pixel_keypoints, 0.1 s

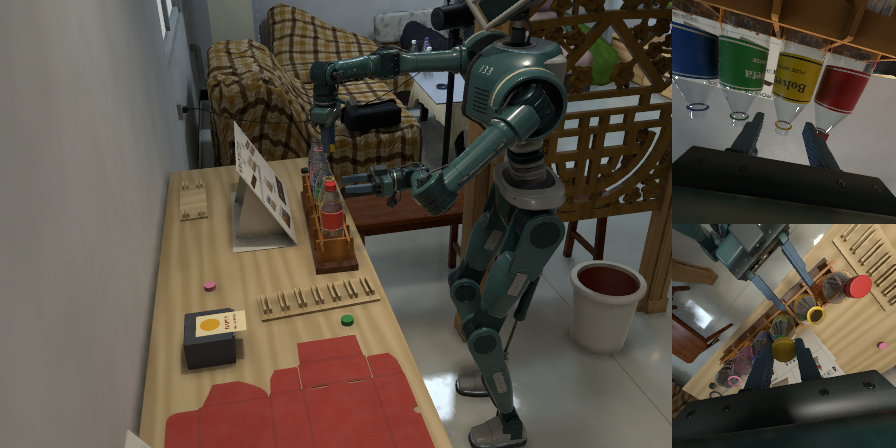R -20 -222 1801, 6 88 48, -35 47 -81, 30. L 33 -113 1803, -99 11 -10, 13 47 -87, 54. Base. Camera 971, -4 -88 -48

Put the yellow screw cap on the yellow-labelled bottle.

R485334481489393475488397488 L552434500 B500500500
